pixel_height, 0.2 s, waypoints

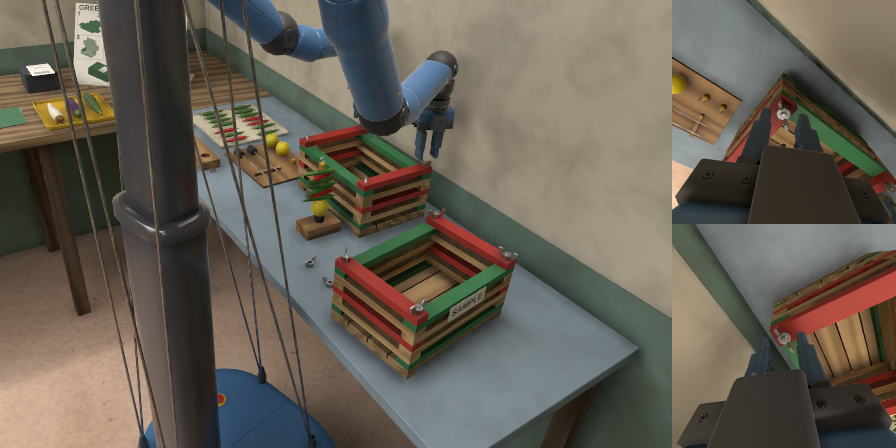R 275 653 1353, 0 100 -1, -95 -1 -30, 32. L 124 653 1577, 0 100 1, 89 0 -46, 32. Base. Camera 843, 4 55 84, 100 -7 0

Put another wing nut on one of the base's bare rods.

R426147202500499500500 L363110201500500500500 B500500500
